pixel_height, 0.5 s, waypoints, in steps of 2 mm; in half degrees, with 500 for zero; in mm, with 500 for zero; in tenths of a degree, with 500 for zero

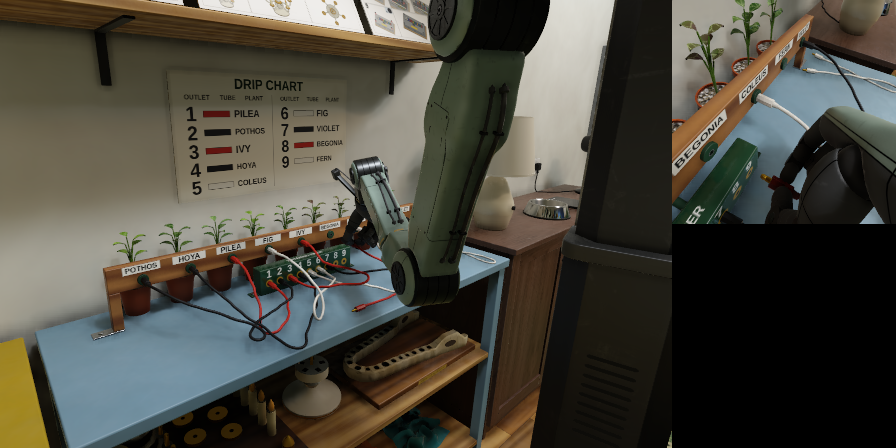R 52 387 1109, -42 90 12, 69 23 69, 0, tips 24 42 129, 24 67 131, 8 54 75, -13 52 67. Base. Camera 1263, 0 28 96, 100 -1 0

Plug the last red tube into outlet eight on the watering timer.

R344268403498501498500t503515493i502487493m500500501r500500501 B500500500
